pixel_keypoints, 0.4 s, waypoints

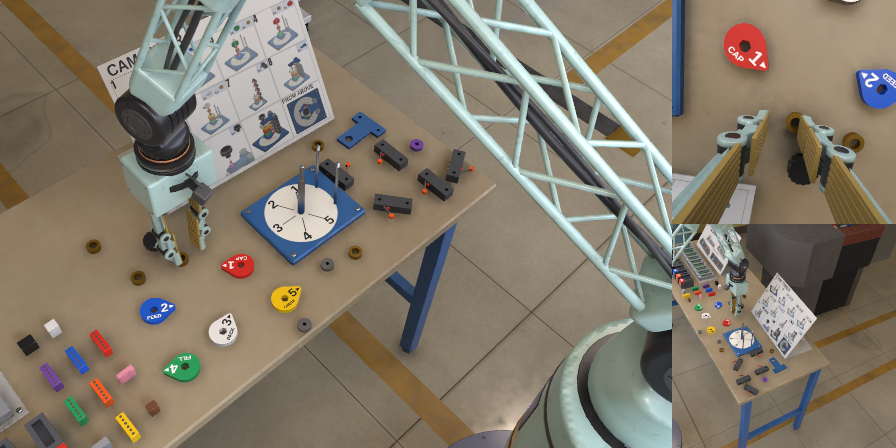R -273 37 1234, -6 60 80, -73 52 -45, 40. Camera 1860, 5 -59 -80

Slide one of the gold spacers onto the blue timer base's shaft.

R341471505358524500342539510
